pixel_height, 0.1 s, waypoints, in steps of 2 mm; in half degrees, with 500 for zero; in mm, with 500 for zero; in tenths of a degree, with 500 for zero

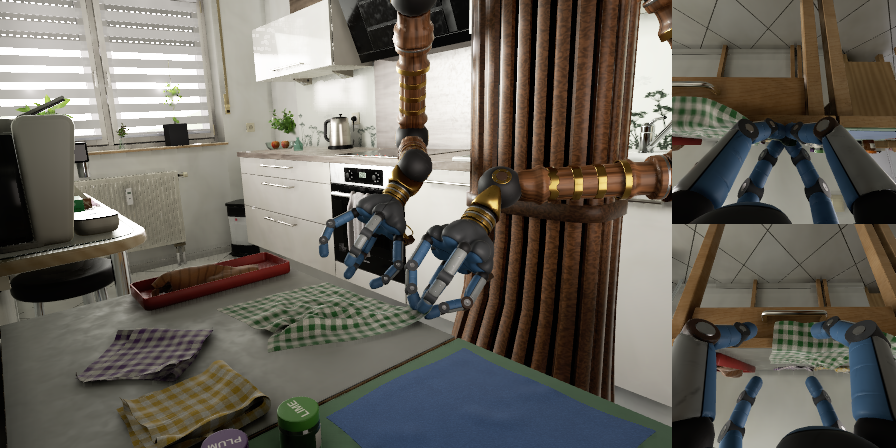R 15 307 953, -58 69 -43, 3 -51 -86, 108, tips 0 -64 179, 63 0 179, 0 63 179, -63 0 179. L 134 322 748, -62 64 -45, 78 55 -29, 6, tips 0 14 176, 10 2 175, -1 -11 176, -11 0 175. Base. Camera 1100, -1 22 98, 100 5 0

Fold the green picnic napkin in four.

R350269391499500502501t500500500i500500500m500500500r500500500 L422305389501500498494t500493496i490498494m502511493r511500494 B500500500
